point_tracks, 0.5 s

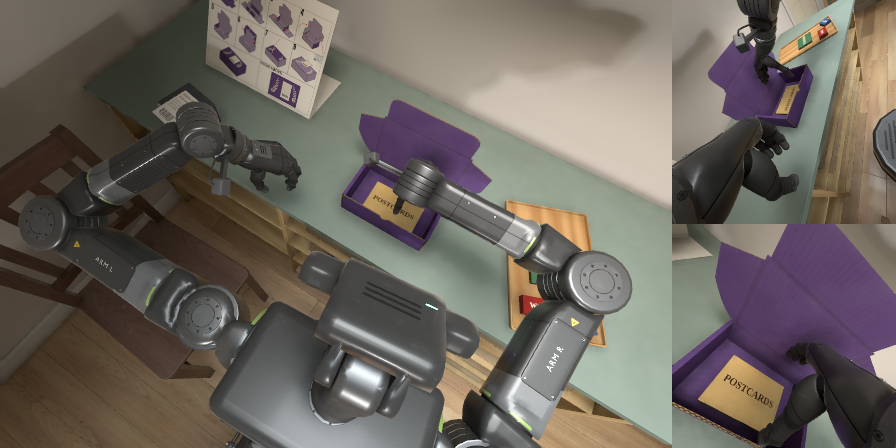R 177 -82 792, -5 40 91, 52 -77 37, 96, tips 15 -17 120, 21 111 121, 4 112 123, -13 112 119, -28 109 99. L -133 -85 729, -5 40 91, -97 19 -13, 39, tips 15 -20 124, 21 -74 126, 4 -73 125, -12 -74 121, -27 -77 109. Base. Camera 1602, 5 -40 -91
0: (421.5, 161.5, 0.682)
1: (396.6, 207.6, 0.771)
2: (417.1, 172.8, 0.813)
3: (0.015, -0.017, 0.120)
4: (0.021, 0.111, 0.121)
5: (0.004, 0.112, 0.123)
6: (-0.013, 0.112, 0.119)
7: (-0.028, 0.109, 0.099)
10: (268.7, 153.5, 0.620)
11: (263.1, 187.6, 0.725)
12: (289.0, 183.2, 0.733)
13: (0.015, -0.020, 0.124)
14: (0.021, -0.074, 0.126)
15: (0.004, -0.073, 0.125)
16: (-0.012, -0.074, 0.121)
17: (-0.027, -0.077, 0.109)
base: (0.000, 0.000, 0.000)

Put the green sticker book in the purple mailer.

0: (473.7, 188.3, 0.650)
1: (443.9, 234.5, 0.737)
2: (458.3, 194.8, 0.781)
3: (0.015, -0.018, 0.121)
7: (-0.028, 0.110, 0.099)
10: (269.2, 153.7, 0.619)
11: (263.5, 187.7, 0.725)
12: (289.3, 183.3, 0.733)
14: (0.021, -0.073, 0.125)
15: (0.004, -0.074, 0.125)
17: (-0.027, -0.076, 0.109)
